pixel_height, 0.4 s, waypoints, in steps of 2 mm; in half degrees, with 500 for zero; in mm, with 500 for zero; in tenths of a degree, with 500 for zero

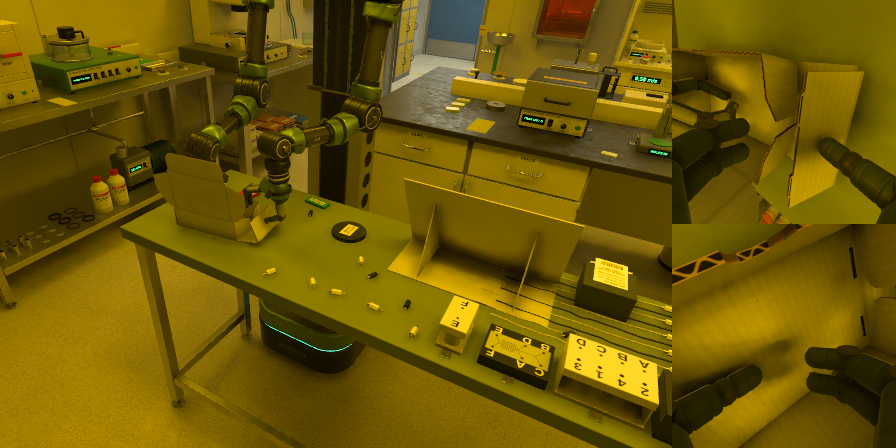R -345 744 1217, 30 91 -29, 68 -42 -60, 33, tips 0 -26 129, 12 25 130, -12 25 131. L -208 687 1173, -52 82 21, 76 57 -32, 57, tips 0 38 137, 12 -36 138, -12 -36 138. Base. Camera 1608, 2 52 85, 100 -4 0

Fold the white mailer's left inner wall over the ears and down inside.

R216222427499500497514t500486506i500500500m500500500 L263223445494500493503t500503502i500497502m500497502 B500500500
